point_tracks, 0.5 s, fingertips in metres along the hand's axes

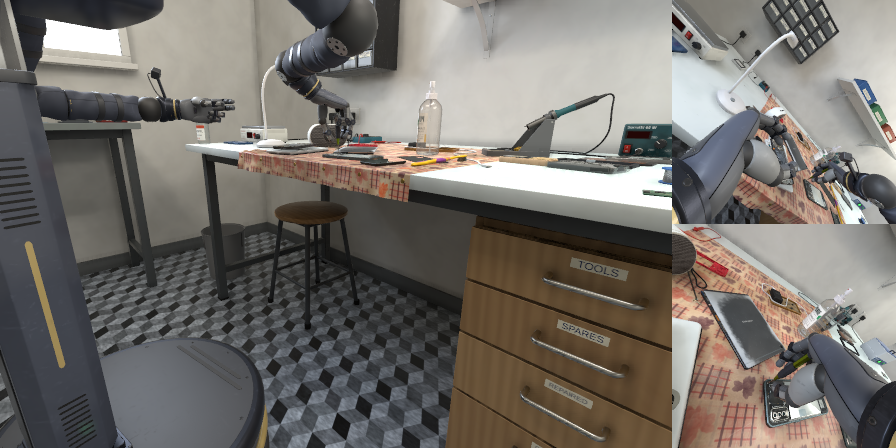R 4 -251 967, 16 91 38, 91 -29 31, 23, tips 15 28 124, 24 66 126, 6 67 125, -10 40 66, -21 39 59. L -338 -366 1042, 95 9 -31, -33 28 -90, 35, tips 15 -22 124, 24 -72 125, 6 -72 125, -10 -40 66, -22 -39 59. Base. Camera 856, 0 -96 -29
0: (329.6, 90.2, 0.921)
1: (329.6, 136.4, 0.960)
2: (343.2, 133.3, 0.974)
3 thumb: (0.015, 0.028, 0.124)
4 index: (0.024, 0.066, 0.126)
5 middle: (0.006, 0.067, 0.125)
6 ring: (-0.010, 0.040, 0.066)
7 little: (-0.021, 0.039, 0.059)
10: (192.7, 104.2, 1.079)
11: (218.9, 103.1, 1.017)
12: (230.0, 103.8, 1.066)
13 thumb: (0.015, -0.022, 0.124)
14 index: (0.024, -0.072, 0.125)
15 middle: (0.006, -0.072, 0.125)
16 ring: (-0.010, -0.040, 0.066)
17 little: (-0.022, -0.039, 0.059)
base: (0.000, 0.000, 0.000)

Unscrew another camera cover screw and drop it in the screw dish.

0: (328.9, 94.6, 0.931)
1: (328.9, 140.3, 0.968)
2: (343.6, 137.5, 0.971)
5 middle: (0.006, 0.066, 0.125)
6 ring: (-0.010, 0.040, 0.065)
10: (193.4, 104.6, 1.081)
11: (219.6, 103.5, 1.019)
12: (230.6, 104.3, 1.068)
13 thumb: (0.016, -0.022, 0.124)
14 index: (0.024, -0.071, 0.125)
17 little: (-0.021, -0.039, 0.059)
